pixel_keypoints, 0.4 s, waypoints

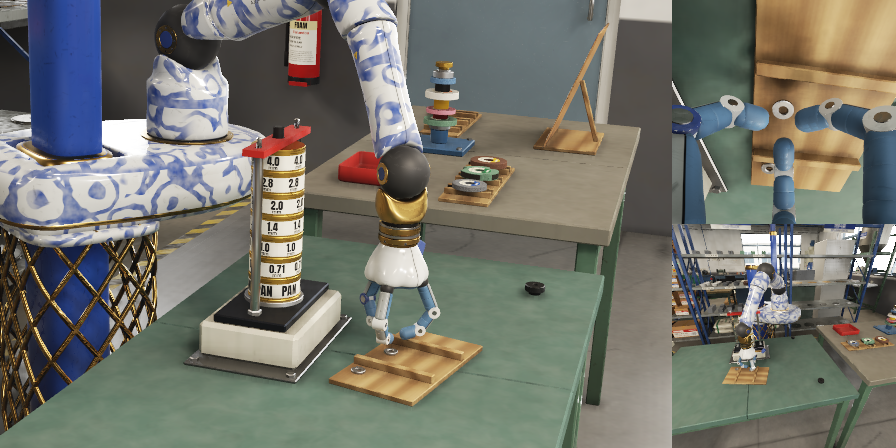R 82 168 1641, -5 96 28, 61 25 -75, 24, tips 0 -22 132, 16 9 132, -17 9 132. Base. Camera 1384, 4 -96 -28

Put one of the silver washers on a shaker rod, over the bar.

R560573504544679505565696503t500502500i501501501m499500501 B500500500
